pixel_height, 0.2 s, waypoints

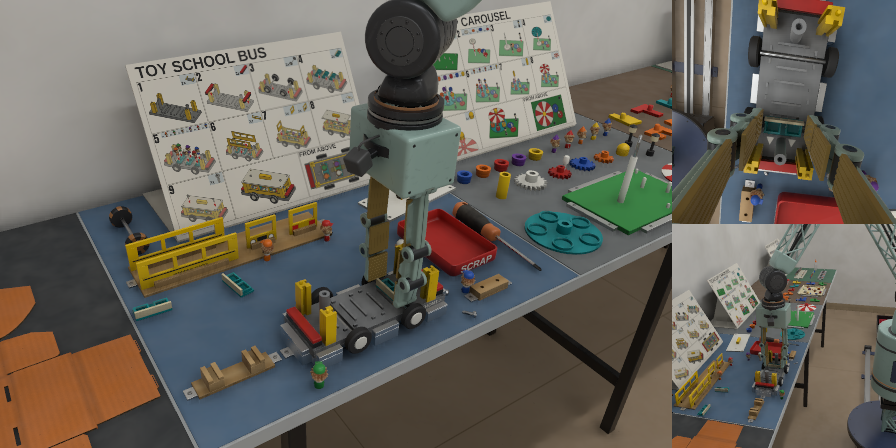R 85 514 672, 0 100 0, -53 0 85, 57. Base. Camera 579, 1 54 84, 100 -2 0

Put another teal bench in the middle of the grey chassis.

R383259092500495500500 B500500500
